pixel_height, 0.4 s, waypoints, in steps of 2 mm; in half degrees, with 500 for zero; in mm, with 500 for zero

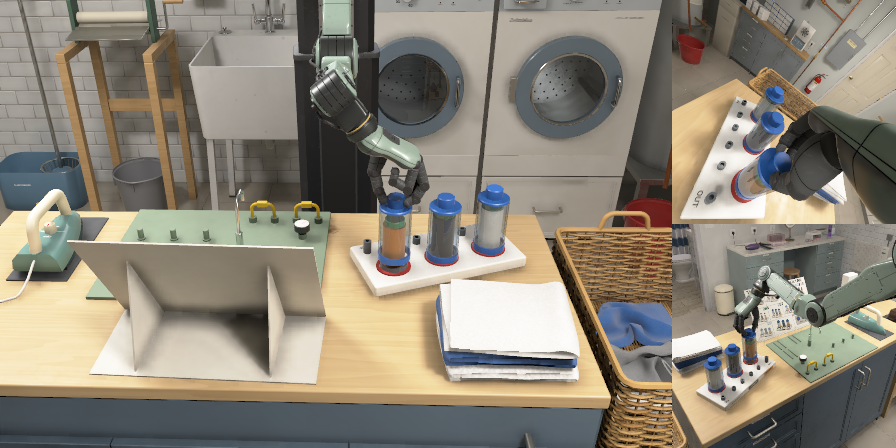R 112 661 1224, 0 100 0, 100 0 -6, 29, tips 19 30 149, 31 78 150, 8 79 150, -14 52 68. Camera 1725, -1 51 86, 100 2 0

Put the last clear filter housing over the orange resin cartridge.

R395199528499500500486t501519495i499490497m500491497r500500500
